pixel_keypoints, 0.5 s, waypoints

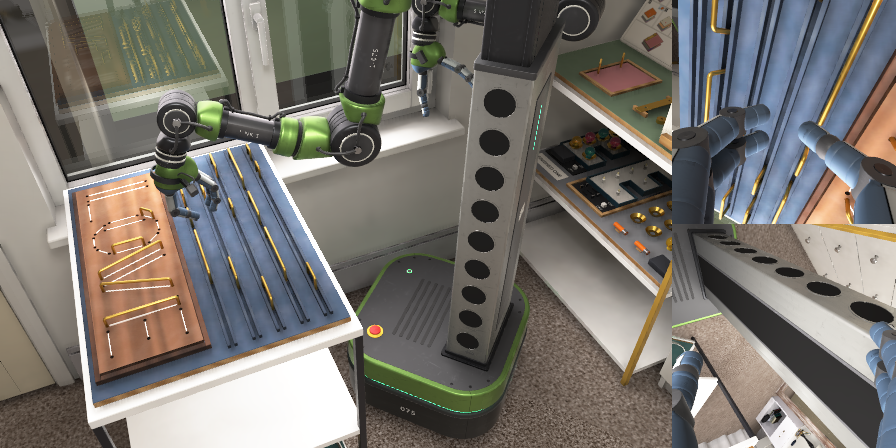R 284 -318 1602, 49 87 6, 74 -37 -56, 126, tips 0 -75 146, 12 74 147, -12 74 147. L -285 -33 1359, 31 59 75, -78 60 -15, 22, tips 0 20 146, 12 -19 147, -12 -19 147. Base. Camera 1754, -5 -75 -67

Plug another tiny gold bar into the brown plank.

R589247501588330501636288501 L338420500357485500375464501t500500500i500499500m500500500 B520476390
